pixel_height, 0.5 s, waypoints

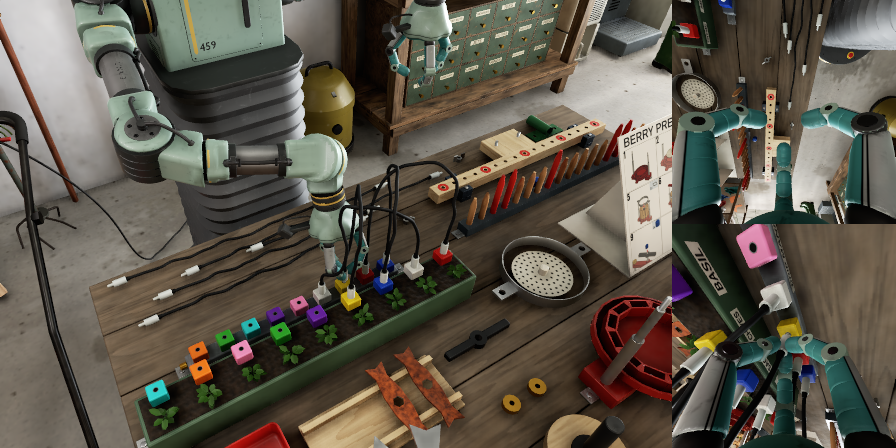R 14 726 615, 17 96 -22, 35 15 93, 7, tips 0 -13 144, 9 5 144, -9 7 144. L 164 472 898, 0 100 0, -91 0 41, 42, tips 0 29 132, 25 -14 133, -25 -14 133. Base. Camera 802, 0 70 72, 100 0 0

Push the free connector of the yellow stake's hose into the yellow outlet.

R342276056501500500517t500525483i470483473m530481473 L418077330500500500501t500500500i500500500m500500500 B500500500
